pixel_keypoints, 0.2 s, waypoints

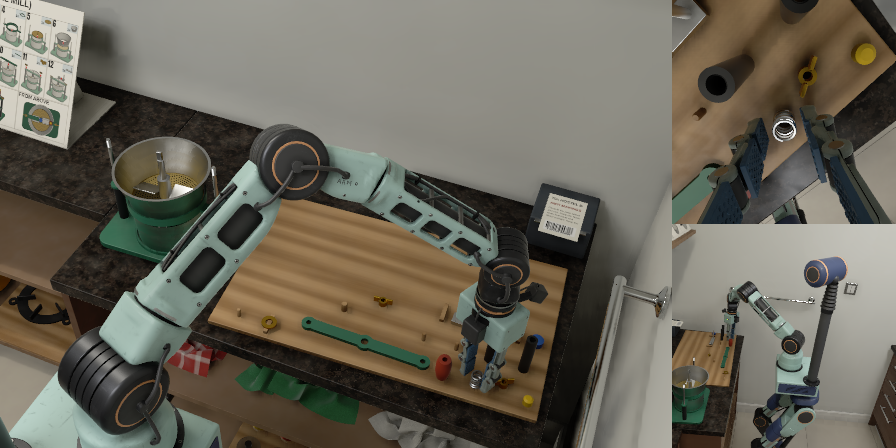R 239 248 1379, -2 71 70, 64 55 -54, 34. Base. Camera 2013, 2 -71 -71

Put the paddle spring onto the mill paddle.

R651652499636712493645724506 B500500500
